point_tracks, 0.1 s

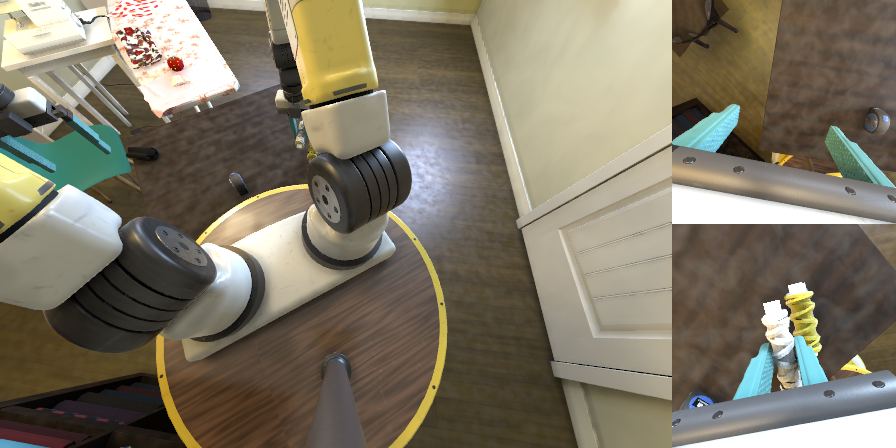R -119 -309 775, 0 43 90, 100 7 -3, 28. L -626 -163 541, 0 43 90, 88 -42 21, 110. Camera 708, 0 -43 -90
0: (295.2, 101.7, 0.667)
1: (293.7, 133.2, 0.775)
2: (307.5, 134.0, 0.774)
10: (11.3, 111.8, 0.433)
11: (105.3, 146.1, 0.555)
12: (45.0, 165.6, 0.528)

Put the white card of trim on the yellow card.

0: (300.7, 102.0, 0.671)
1: (298.8, 133.3, 0.780)
2: (311.9, 134.1, 0.779)
10: (11.3, 111.8, 0.433)
11: (105.3, 146.0, 0.555)
12: (45.0, 165.5, 0.528)
